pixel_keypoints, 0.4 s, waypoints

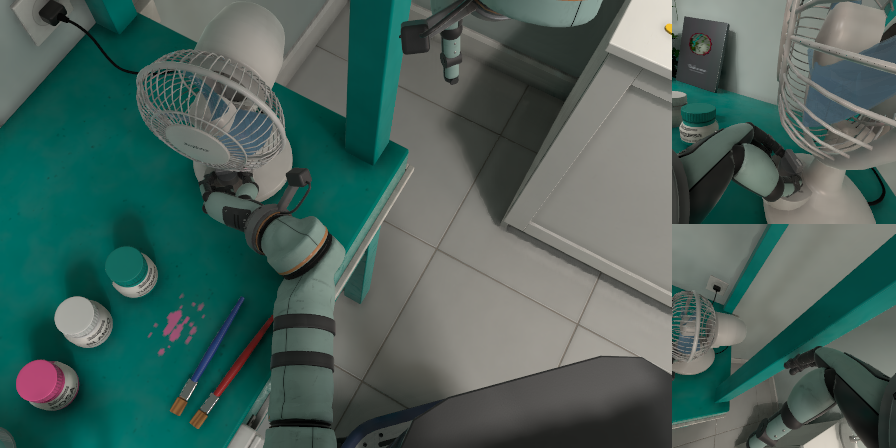R 88 -176 573, 0 38 93, -25 -90 37, 81, tips 13 -10 103, 18 89 104, 3 90 105. L -146 -67 886, -8 -57 82, 100 -9 4, 13, tips 13 -24 104, 13 -62 105, 5 -37 59. Camera 844, 0 -38 -92

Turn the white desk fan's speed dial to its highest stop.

R621095500615274500581146500 L378501502401425500387424502t500492498i501513497m500500495
